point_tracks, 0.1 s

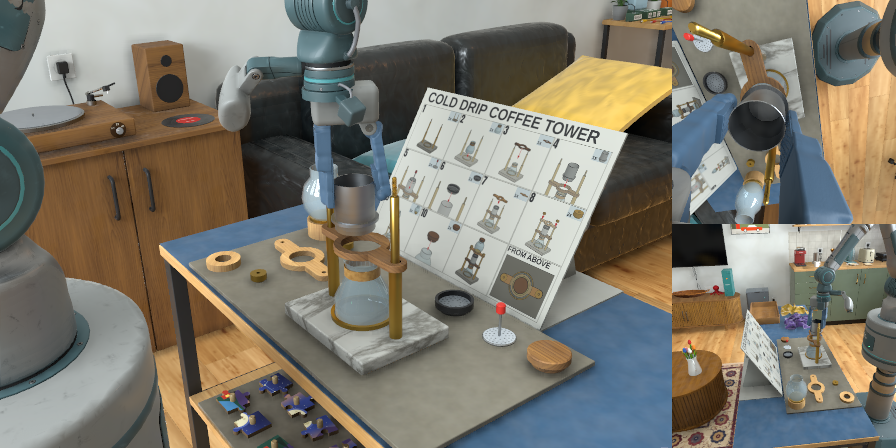R -3 -37 925, 4 92 39, -100 7 -7, 55. Base. Camera 542, -4 -92 -39
0: (329.4, 106.1, 0.878)
1: (360.8, 193.0, 0.928)
2: (305.0, 196.8, 0.922)
base: (0.000, 0.000, 0.000)

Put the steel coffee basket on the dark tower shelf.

0: (334.4, 111.3, 0.882)
1: (362.5, 197.6, 0.931)
2: (314.3, 201.2, 0.927)
